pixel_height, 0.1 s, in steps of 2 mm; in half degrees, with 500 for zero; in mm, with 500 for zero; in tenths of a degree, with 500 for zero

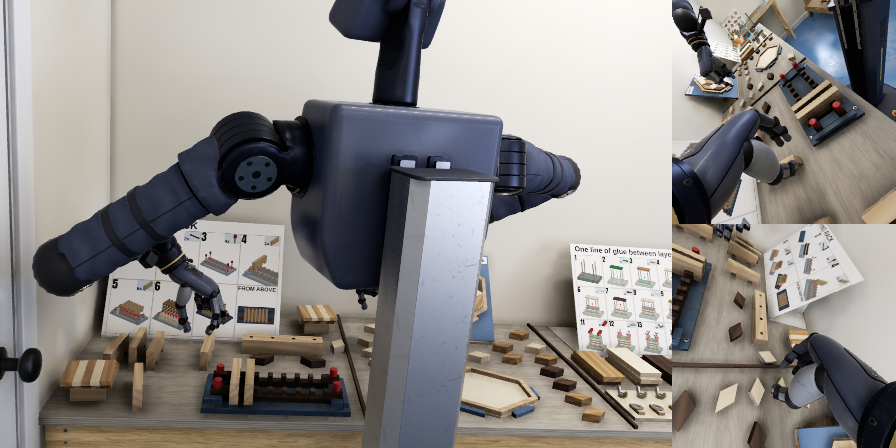R 133 499 1361, 0 100 0, -91 0 40, 15, tips 15 26 124, 15 68 126, 6 43 74, -10 40 66, -21 39 59. L -244 519 1203, 1 100 1, -100 1 -7, 30, tips 15 -24 124, 24 -69 125, 6 -69 125, -10 -40 66, -21 -39 60. Base. Camera 1491, 2 22 98, 100 -9 0

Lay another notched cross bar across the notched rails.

R372305496500500500499t500500500i500500500m500500500r500500500l500500500 L177322482500500501499t500500500i500500500m500500500r500500499l500500500
